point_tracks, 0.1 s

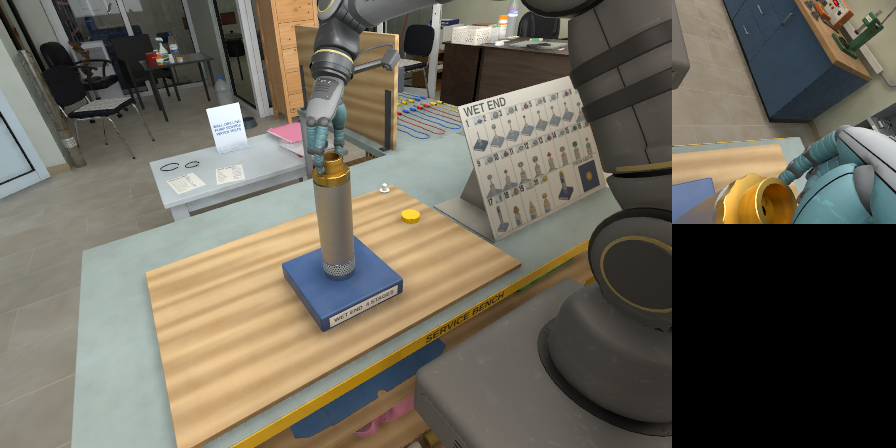R -10 -99 543, 7 83 56, -44 53 -73, 30, tips 13 10 105, 13 69 105, 6 36 62. Base. Camera 1273, -7 -83 -56
0: (321.2, 74.9, 0.477)
1: (335.6, 151.9, 0.562)
2: (320.8, 164.7, 0.525)
3: (0.013, 0.010, 0.105)
4: (0.013, 0.069, 0.105)
5: (0.006, 0.036, 0.062)
base: (0.000, 0.000, 0.000)

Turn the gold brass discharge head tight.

0: (321.8, 74.9, 0.477)
1: (335.5, 152.0, 0.562)
2: (322.2, 164.9, 0.525)
4: (0.013, 0.068, 0.105)
